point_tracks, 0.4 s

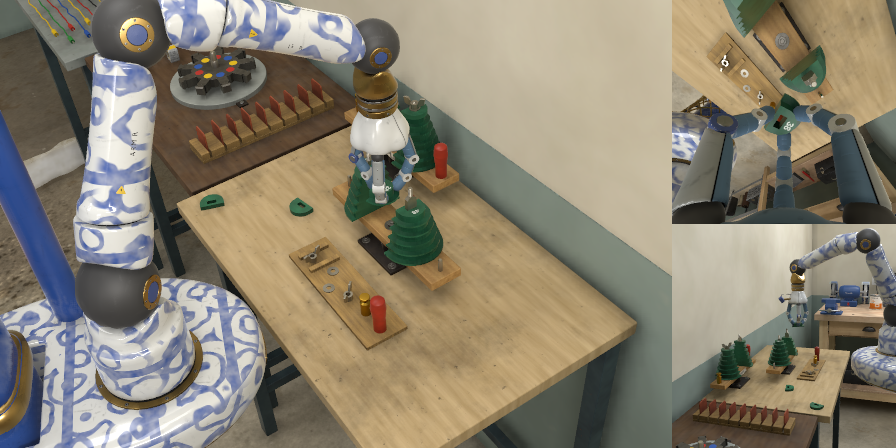R 76 -59 1290, 10 74 67, 78 36 -51, 26, tips 0 -20 146, 18 11 147, -19 11 146. Base. Camera 1040, -10 -74 -67
0: (378.1, 123.2, 1.210)
1: (371.4, 180.7, 1.302)
2: (394.9, 190.4, 1.278)
3: (0.000, -0.020, 0.146)
4: (0.018, 0.011, 0.147)
5: (-0.019, 0.011, 0.146)
base: (0.000, 0.000, 0.000)

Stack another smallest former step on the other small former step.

0: (407.6, 118.6, 1.207)
1: (405.4, 176.7, 1.297)
2: (416.9, 186.3, 1.276)
3: (0.000, -0.006, 0.140)
4: (0.002, 0.000, 0.138)
5: (-0.004, 0.002, 0.138)
